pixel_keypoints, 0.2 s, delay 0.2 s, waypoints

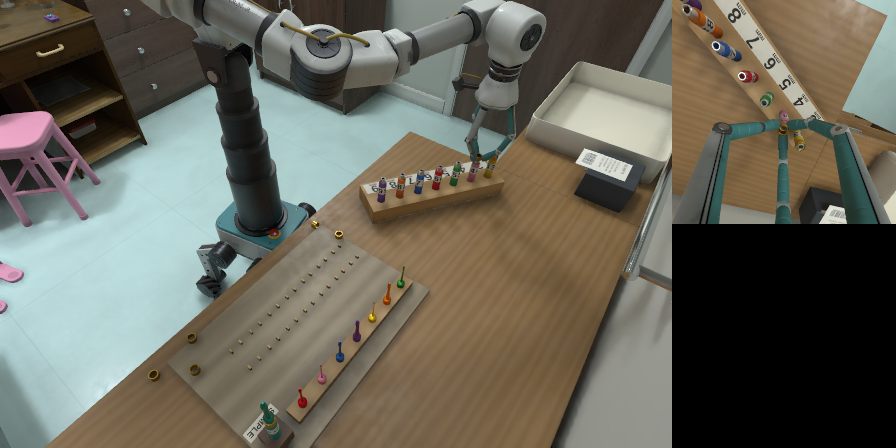R 337 -163 957, 2 66 75, 77 -49 41, 12, tips 0 -13 198, 9 6 198, -12 5 198. Base. Camera 724, -1 -67 -74

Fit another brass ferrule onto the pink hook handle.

R653332498636401500642394497t500517494i478485490m524487489 B500500500
